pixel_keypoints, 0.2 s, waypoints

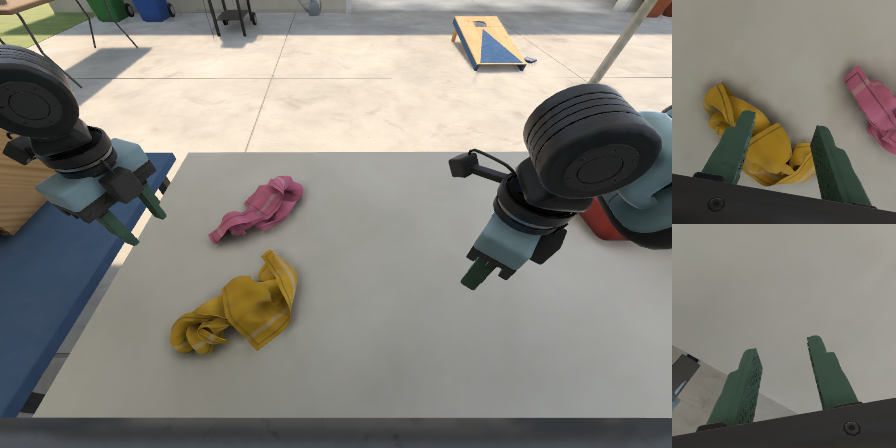R 203 64 382, 0 63 77, 65 -59 48, 39. L -308 1 428, 0 64 77, 37 -72 59, 47. Base. Head 0 50. Camera 528, 0 -64 -77

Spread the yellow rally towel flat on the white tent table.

R657492515608590517630556506 L268410525334478517300521521 B500500500
